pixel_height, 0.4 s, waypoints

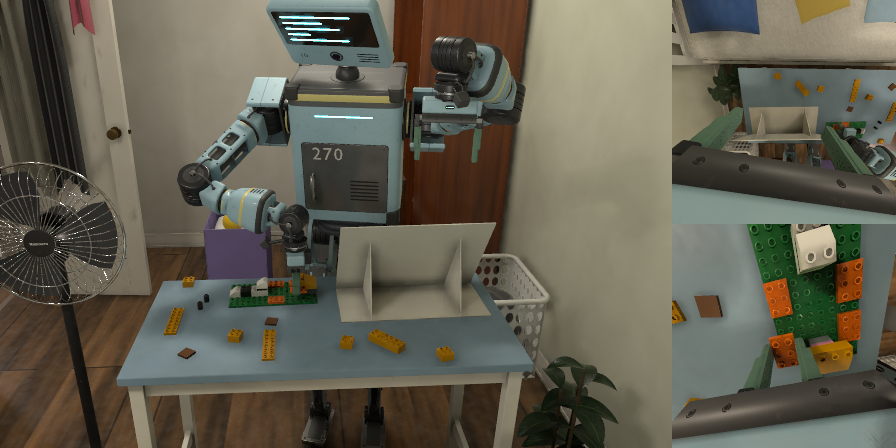R -114 775 1427, 0 100 0, -10 0 99, 31. L 236 316 1172, 0 100 0, -99 0 16, 110. Base. Camera 828, 0 38 93, 100 0 0

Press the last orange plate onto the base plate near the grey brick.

R295288046500500500469 L445154512 B500500500
